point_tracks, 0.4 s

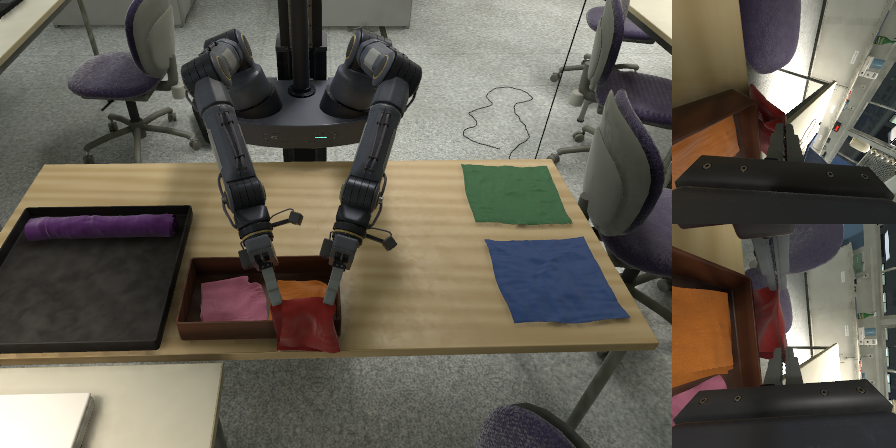R -119 149 1038, 31 93 -21, 2 -22 -97, 4. L -13 149 1042, -28 93 -22, 3 -22 -98, 2. Base. Camera 927, 1 -74 -67
0: (258.2, 241.5, 1.063)
1: (275.7, 298.6, 1.050)
2: (274.7, 297.6, 1.027)
10: (345.3, 240.9, 1.068)
11: (328.7, 297.4, 1.031)
12: (328.5, 298.3, 1.052)
base: (0.000, 0.000, 0.000)

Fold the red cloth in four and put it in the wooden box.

0: (255.1, 232.8, 1.085)
1: (273.2, 287.6, 1.095)
2: (272.0, 288.7, 1.069)
10: (340.5, 232.0, 1.090)
11: (324.0, 287.9, 1.075)
12: (323.9, 287.1, 1.095)
